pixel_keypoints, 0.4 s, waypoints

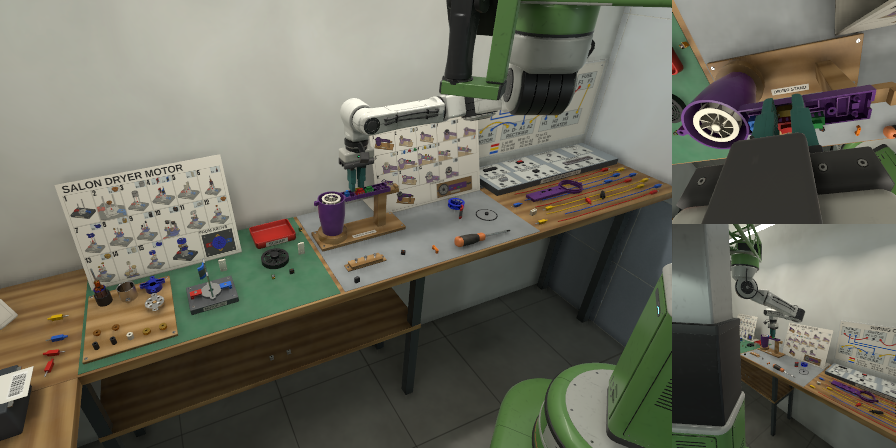R 62 -118 1321, 3 83 55, 92 -24 31, 19. Base. Camera 793, -3 -83 -55

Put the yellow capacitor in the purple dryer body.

R519387501512444499527438503 B500500500
